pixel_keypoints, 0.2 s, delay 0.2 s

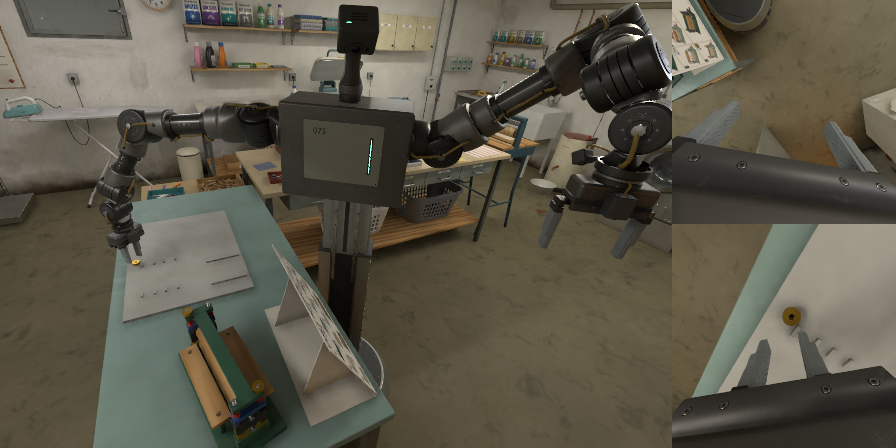R -761 122 1231, -4 85 52, 30 -48 82, 37. L 433 37 578, -5 85 52, 98 14 -14, 110. Base. Camera 1668, 5 -85 -52

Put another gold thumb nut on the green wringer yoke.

R289505518292550517303538517 L775437500 B500500500
